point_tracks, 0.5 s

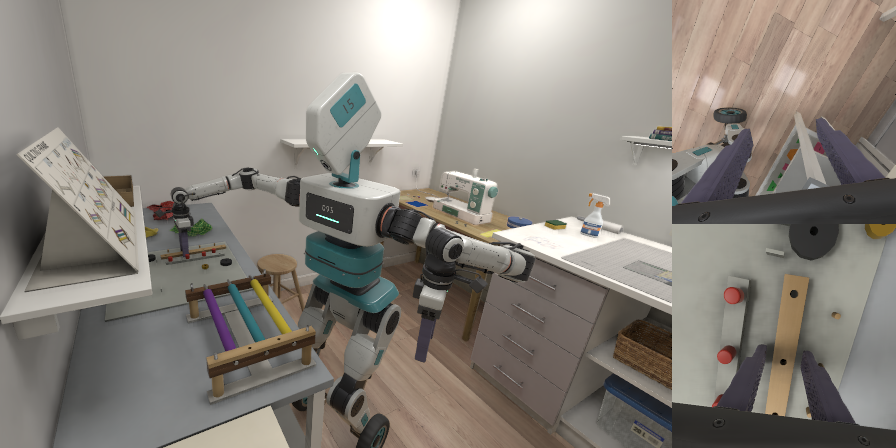R -671 123 1502, -7 93 35, -54 -33 78, 44. L 211 285 808, -7 93 35, -42 30 -86, 80. Base. Camera 709, 7 -93 -35
0: (181.3, 225.4, 1.460)
1: (185.1, 253.5, 1.477)
2: (182.3, 247.8, 1.527)
10: (432.2, 299.8, 0.766)
11: (419.5, 356.0, 0.765)
12: (427.5, 330.7, 0.851)
base: (0.000, 0.000, 0.000)

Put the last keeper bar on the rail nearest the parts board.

0: (181.3, 225.4, 1.460)
1: (184.4, 252.2, 1.489)
2: (182.9, 249.0, 1.516)
